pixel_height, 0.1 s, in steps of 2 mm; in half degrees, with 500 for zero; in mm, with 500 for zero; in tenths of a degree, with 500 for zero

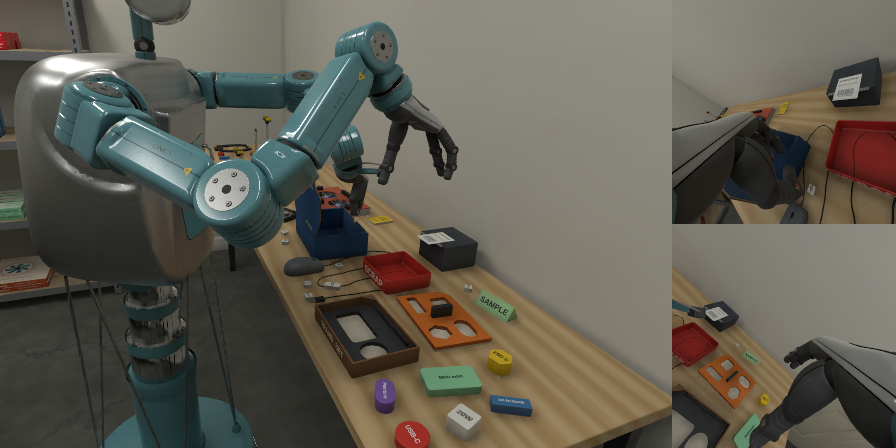R 139 196 720, 3 100 1, 93 -3 38, 96, tips 15 -12 123, 21 106 124, 4 106 125. L 65 382 1024, 1 100 4, -23 4 -97, 12, tips 18 -28 107, 18 -66 108, 6 -43 74. Base. Camera 1358, 1 38 93, 100 -3 0

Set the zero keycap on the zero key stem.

R413173581500500500500 L345233468499500500499t500500500i501500500m500500500
